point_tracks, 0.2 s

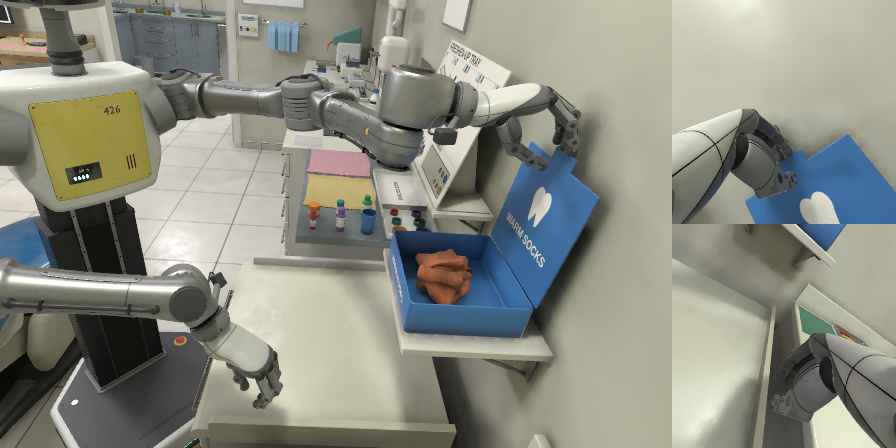R -147 294 738, -7 85 52, 94 22 -24, 22, tips 15 32 134, 25 70 136, 7 70 135, -11 70 131. L 321 -104 604, 67 63 40, -75 57 34, 22, tips 15 -32 134, 26 -69 135, 7 -71 135, -11 -70 131. Base. Camera 1562, 8 -85 -52
0: (250.9, 339.1, 0.676)
1: (243.1, 382.2, 0.743)
2: (264.0, 389.6, 0.733)
3: (0.015, 0.032, 0.134)
4: (0.025, 0.070, 0.136)
5: (0.007, 0.070, 0.135)
6: (-0.011, 0.070, 0.131)
10: (512.1, 90.9, 0.557)
11: (539.2, 161.6, 0.611)
12: (565.7, 143.5, 0.597)
13: (0.015, -0.032, 0.134)
14: (0.026, -0.069, 0.135)
15: (0.007, -0.071, 0.135)
16: (-0.011, -0.070, 0.131)
base: (0.000, 0.000, 0.000)

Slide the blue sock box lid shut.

0: (251.0, 339.0, 0.676)
1: (243.1, 382.1, 0.743)
2: (264.0, 389.5, 0.733)
3: (0.015, 0.031, 0.134)
4: (0.025, 0.071, 0.136)
10: (495.1, 91.4, 0.559)
11: (524.0, 161.5, 0.613)
12: (549.1, 144.2, 0.599)
15: (0.007, -0.066, 0.134)
